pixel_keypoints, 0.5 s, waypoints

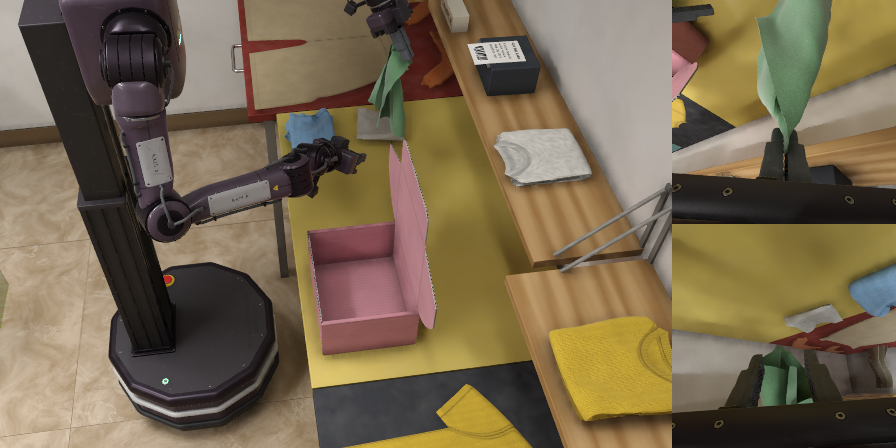R 42 -171 1794, 46 -14 88, -83 -41 37, 41. L 164 -391 1701, 45 80 40, 54 -60 58, 2. Base. Camera 1397, -1 -66 -75

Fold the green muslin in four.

R506395513536385513517374509 L548175500571244499568248501 B500500500
